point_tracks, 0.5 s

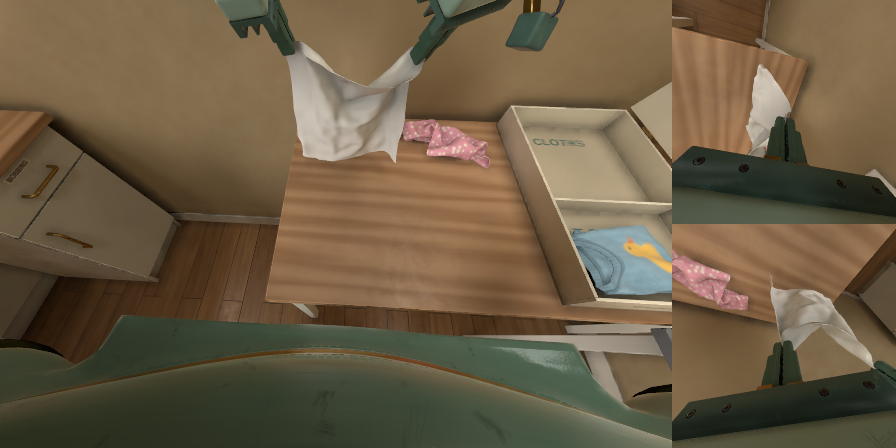R 126 -252 327, -22 1 97, -86 47 -20, 2. L -74 -268 330, 19 3 98, 2 -100 3, 2. Base. Head 3 64. Camera 460, 0 -44 -90
0: (498.2, -46.5, 0.210)
1: (427.2, 48.3, 0.329)
2: (415.5, 52.9, 0.325)
10: (233.0, -64.0, 0.212)
11: (285.2, 33.6, 0.330)
12: (284.8, 48.2, 0.330)
base: (0.000, 0.000, 0.000)
head: (0.057, 1.109)

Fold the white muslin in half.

0: (498.1, -46.5, 0.210)
1: (426.7, 48.4, 0.329)
2: (416.0, 52.7, 0.325)
10: (232.9, -64.0, 0.212)
11: (285.2, 33.2, 0.330)
12: (284.8, 48.6, 0.330)
